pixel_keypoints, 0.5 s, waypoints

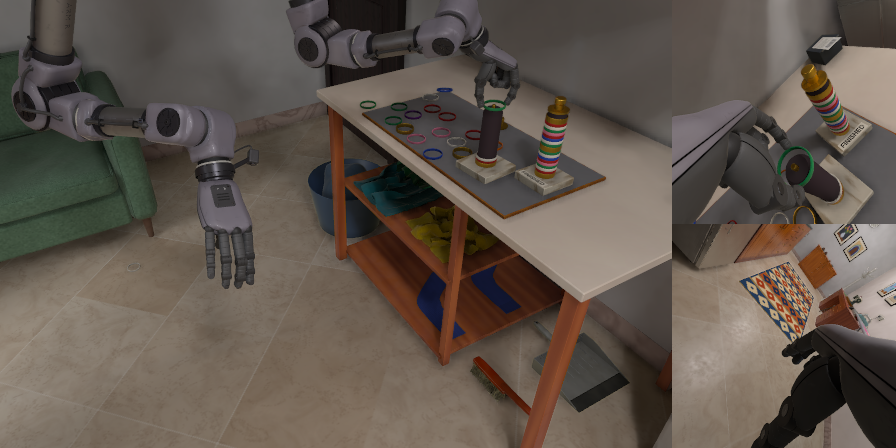R -179 62 933, -16 87 46, 49 47 -73, 96, tips 15 -12 123, 26 105 124, 5 106 125, -16 106 122, -40 102 103. L 352 -276 1212, 4 80 59, -96 19 -19, 29, tips 15 -15 124, 23 -75 126, 5 -44 68, -12 -41 61, -27 -38 55. Base. Camera 1363, -4 -80 -59

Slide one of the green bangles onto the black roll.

R400459500t500500500i500500500m500500500r500500500l500500500 L668238507652319507666316505t501494500i500504499m500500500r500500501l500500501 B500500500
